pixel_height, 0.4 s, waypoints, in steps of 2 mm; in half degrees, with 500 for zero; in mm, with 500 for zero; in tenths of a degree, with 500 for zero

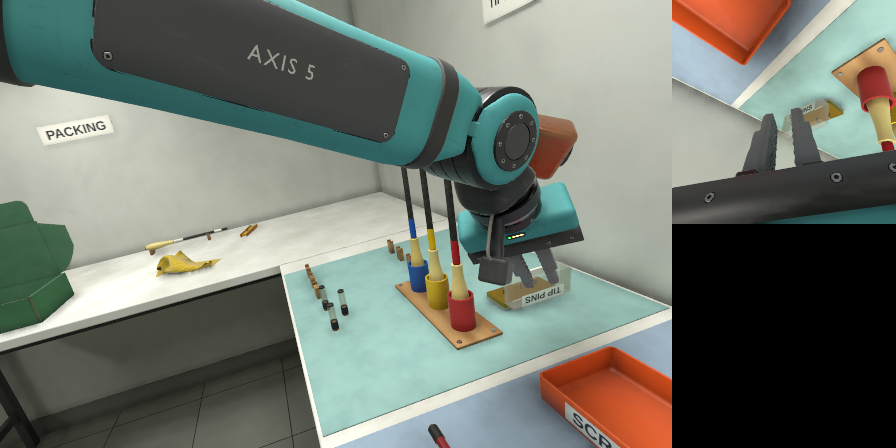R 212 228 395, 41 85 32, -87 26 42, 16. Base. Camera 1092, -6 28 96, 98 20 0

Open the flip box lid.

R524275415493463516500 B500500500
